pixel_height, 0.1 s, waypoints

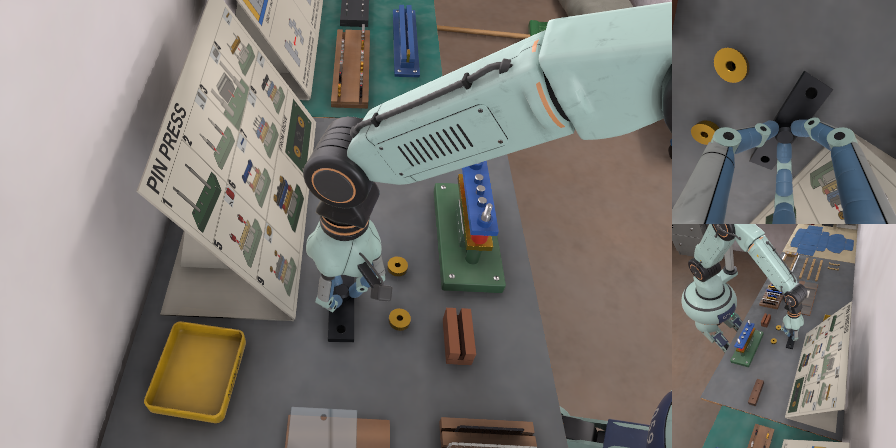R 11 666 418, 0 100 -1, -100 0 1, 17, tips 0 -16 146, 15 9 146, -15 9 145. Base. Camera 689, 0 78 63, 100 0 0

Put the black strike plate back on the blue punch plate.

R342286030500500500496t500525485i470482478m529482478 B499500500
